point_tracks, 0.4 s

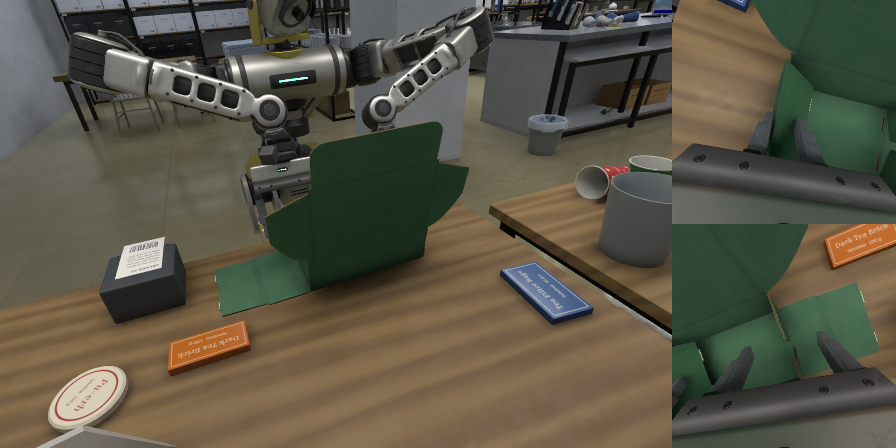R -79 4 677, 19 97 17, -97 21 -15, 88. L 132 -28 761, 21 98 5, -93 21 -30, 31. Base. Camera 448, -8 -86 -51
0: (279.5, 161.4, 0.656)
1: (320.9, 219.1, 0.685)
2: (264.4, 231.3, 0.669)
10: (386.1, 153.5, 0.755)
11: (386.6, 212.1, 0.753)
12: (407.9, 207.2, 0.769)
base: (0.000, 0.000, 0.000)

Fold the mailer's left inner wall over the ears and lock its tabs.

0: (282.9, 158.1, 0.641)
1: (318.0, 222.7, 0.659)
2: (265.2, 222.5, 0.691)
10: (385.6, 154.1, 0.755)
11: (392.9, 211.2, 0.759)
12: (401.4, 209.2, 0.764)
